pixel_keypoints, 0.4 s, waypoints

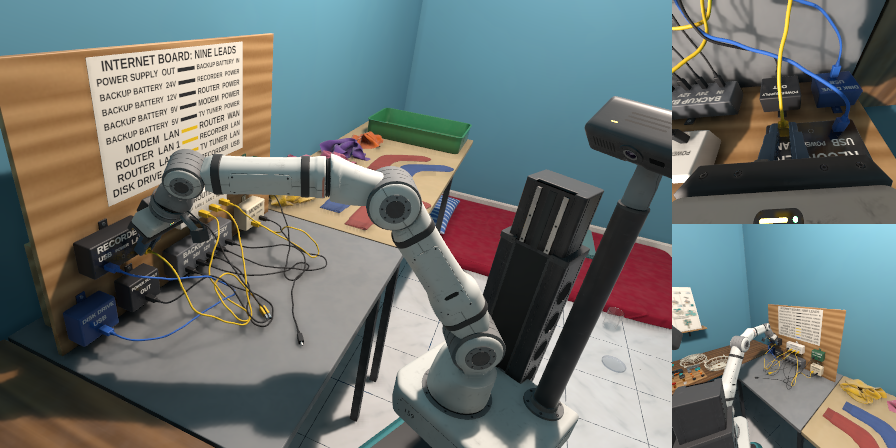R -392 46 921, -57 60 56, -40 40 -83, 14. Base. Camera 1457, 10 -88 -47

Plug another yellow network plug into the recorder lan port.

R330479502318523509300539495 B500500500
